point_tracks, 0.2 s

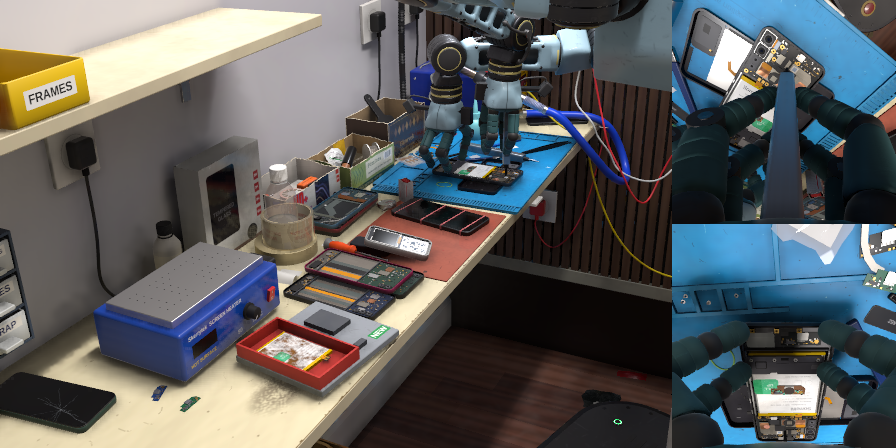R 217 -116 1717, 5 91 42, 53 -38 76, 44, tips 19 -30 114, 19 30 114, -19 33 116, -19 -33 116. L 299 -145 1631, -3 90 44, 5 44 -89, 7, tips 19 13 131, 19 -10 131, -19 -5 130, -19 5 130. Base. Camera 645, -5 -91 -42
0: (445.4, 105.7, 1.666)
1: (438.3, 169.8, 1.692)
2: (452.2, 159.0, 1.741)
3: (0.019, -0.030, 0.114)
4: (0.019, 0.030, 0.114)
5: (-0.019, 0.033, 0.116)
6: (-0.019, -0.033, 0.116)
10: (502.0, 83.4, 1.578)
11: (496.4, 148.0, 1.619)
12: (493.3, 142.8, 1.643)
13: (0.019, 0.013, 0.131)
14: (0.019, -0.010, 0.131)
15: (-0.019, -0.005, 0.130)
16: (-0.019, 0.005, 0.130)
base: (0.000, 0.000, 0.000)

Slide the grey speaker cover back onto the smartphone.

0: (445.7, 103.3, 1.665)
1: (438.4, 167.6, 1.691)
2: (452.5, 156.8, 1.740)
4: (0.019, 0.031, 0.115)
5: (-0.019, 0.021, 0.106)
6: (-0.019, -0.021, 0.106)
10: (502.2, 86.4, 1.580)
11: (495.7, 150.2, 1.624)
12: (493.4, 146.3, 1.642)
13: (0.018, -0.002, 0.125)
14: (0.020, 0.015, 0.118)
15: (-0.019, 0.015, 0.117)
16: (-0.019, -0.015, 0.117)
